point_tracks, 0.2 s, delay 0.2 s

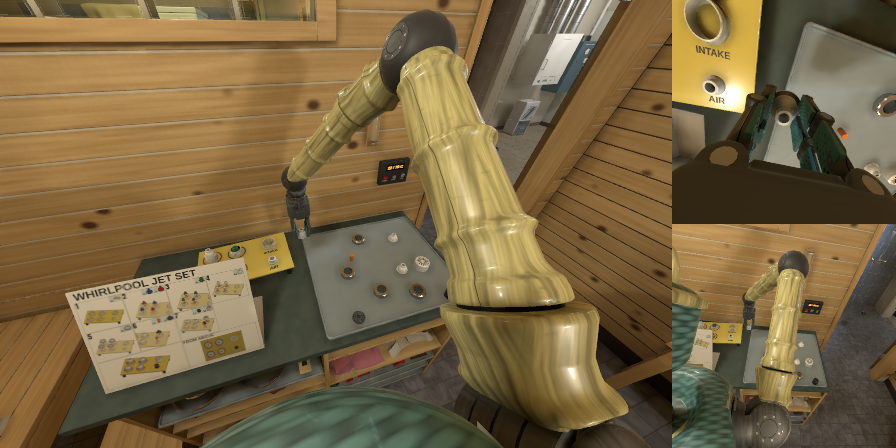R -138 26 892, 0 77 64, 96 -18 21, 32. Base. Head -22 40. Camera 752, 0 -77 -64
0: (297.1, 205.0, 0.815)
1: (293.8, 230.8, 0.886)
2: (306.7, 228.5, 0.897)
base: (0.000, 0.000, 0.000)
head: (-0.379, 0.698)

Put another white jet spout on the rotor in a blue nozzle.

0: (267.7, 212.1, 0.782)
1: (267.9, 238.1, 0.854)
2: (279.1, 236.0, 0.863)
head: (-0.376, 0.698)
